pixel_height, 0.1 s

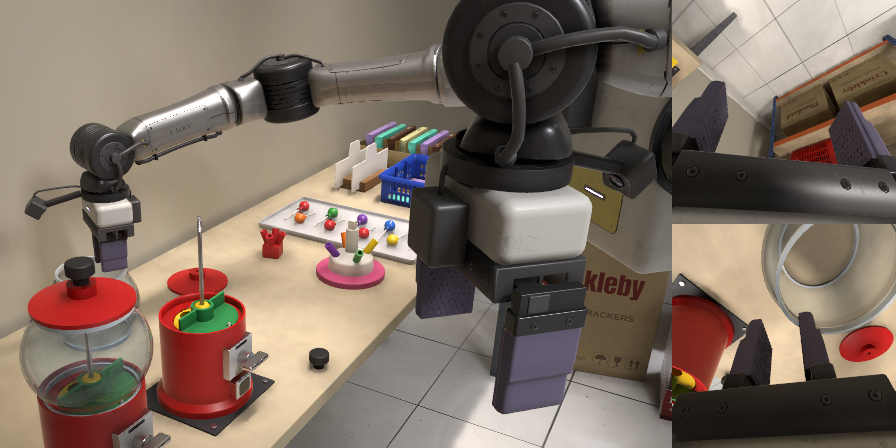R -334 490 1035, -1 100 0, -52 0 85, 28. L 96 223 379, 0 100 0, 30 0 -95, 94. Base. Camera 649, 1 38 93, 100 -4 0

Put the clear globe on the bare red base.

R106262152 L482336426 B500500500
